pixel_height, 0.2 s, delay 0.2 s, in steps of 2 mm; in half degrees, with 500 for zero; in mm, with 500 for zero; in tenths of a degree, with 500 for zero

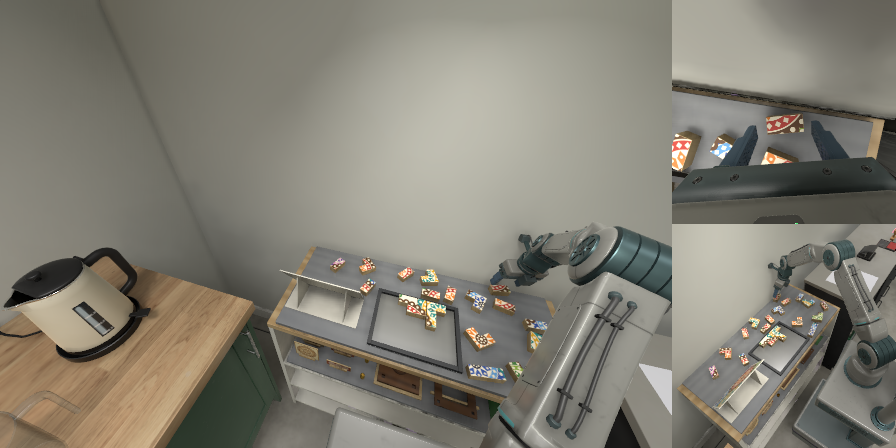R 580 675 530, 1 96 27, 100 1 -7, 71. Base. Camera 1555, 0 62 78, 100 0 0

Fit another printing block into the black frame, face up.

R504281438500499499500 B500500500
